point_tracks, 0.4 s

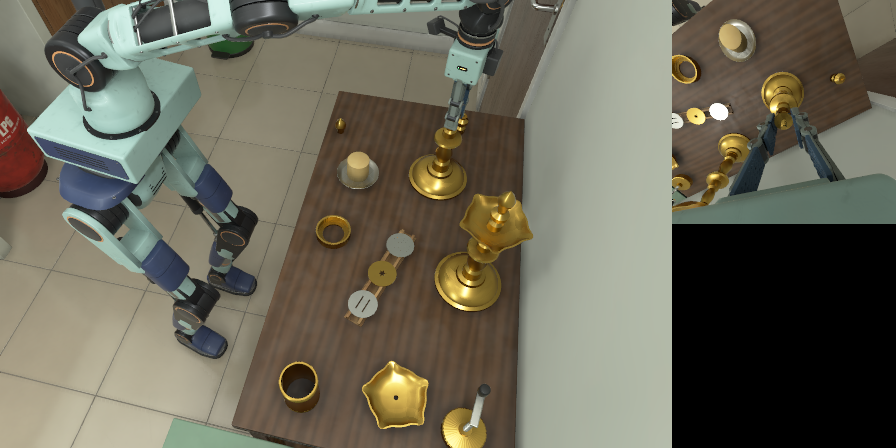R 242 -222 999, 2 53 85, 47 -75 46, 26. Base. Camera 932, -1 -54 -84
0: (466.9, 65.8, 0.898)
1: (450.5, 120.8, 0.989)
2: (458.6, 105.9, 1.010)
base: (0.000, 0.000, 0.000)

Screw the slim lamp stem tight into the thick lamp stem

0: (466.5, 65.3, 0.899)
1: (445.5, 115.5, 0.997)
2: (463.2, 110.8, 1.003)
